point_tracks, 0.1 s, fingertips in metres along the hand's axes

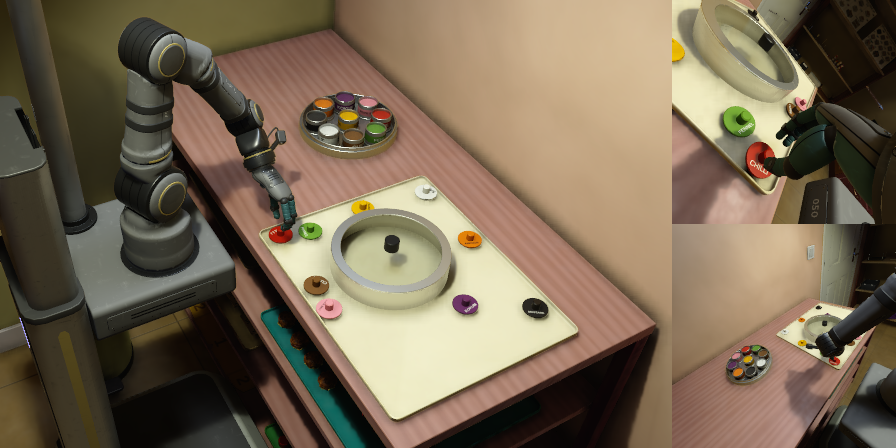R -110 -10 1617, 0 79 61, 57 50 -65, 28, tips 13 19 104, 18 60 105, 3 60 106. Base. Camera 1141, 5 -74 -67
0: (278.1, 169.0, 1.544)
1: (274.9, 212.4, 1.633)
2: (287.2, 224.1, 1.602)
3 thumb: (0.013, 0.019, 0.104)
4 index: (0.018, 0.060, 0.105)
5 middle: (0.003, 0.060, 0.106)
base: (0.000, 0.000, 0.000)

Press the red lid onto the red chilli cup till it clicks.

0: (278.1, 169.6, 1.543)
1: (274.8, 213.0, 1.632)
2: (287.0, 224.8, 1.601)
